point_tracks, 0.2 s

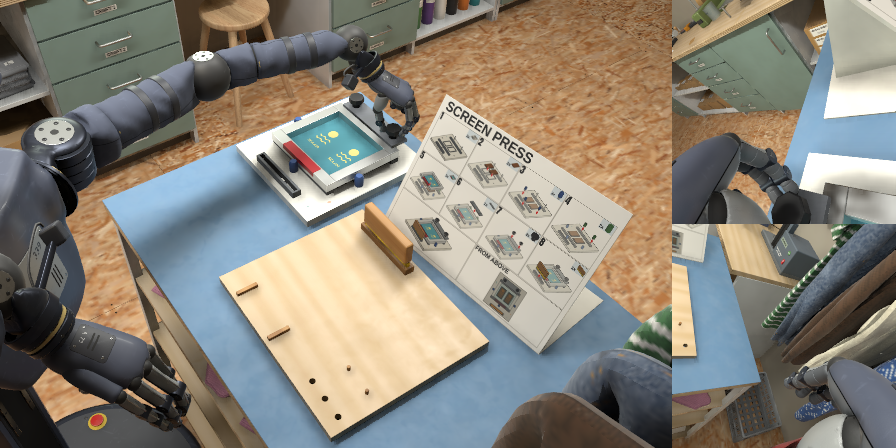R -238 198 824, 0 69 72, 99 11 -10, 96, tips 15 -12 123, 21 106 124, 4 106 125, -13 107 122, -28 104 102. L 129 -215 1571, 0 69 73, -98 -15 14, 28, tips 16 -24 124, 24 -68 126, 7 -68 126, -10 -41 57, -22 -41 51. Base. Camera 1933, 0 -69 -72
0: (109.3, 332.7, 0.737)
1: (85.8, 384.8, 0.830)
2: (180.4, 398.4, 0.818)
3: (0.015, -0.012, 0.123)
4: (0.021, 0.106, 0.124)
5: (0.004, 0.106, 0.125)
6: (-0.013, 0.107, 0.122)
7: (-0.028, 0.104, 0.102)
10: (396.0, 82.3, 1.484)
11: (382.0, 125.6, 1.575)
12: (403.4, 128.4, 1.568)
13: (0.016, -0.024, 0.124)
14: (0.024, -0.068, 0.126)
15: (0.007, -0.068, 0.126)
16: (-0.010, -0.041, 0.057)
17: (-0.022, -0.041, 0.051)
base: (0.000, 0.000, 0.000)

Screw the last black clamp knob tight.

0: (109.1, 332.7, 0.737)
1: (85.6, 384.8, 0.830)
2: (180.2, 398.3, 0.818)
10: (395.9, 82.0, 1.484)
11: (382.2, 125.8, 1.573)
12: (403.0, 127.5, 1.568)
13: (0.017, -0.024, 0.124)
14: (0.024, -0.069, 0.126)
16: (-0.010, -0.040, 0.058)
17: (-0.022, -0.040, 0.052)
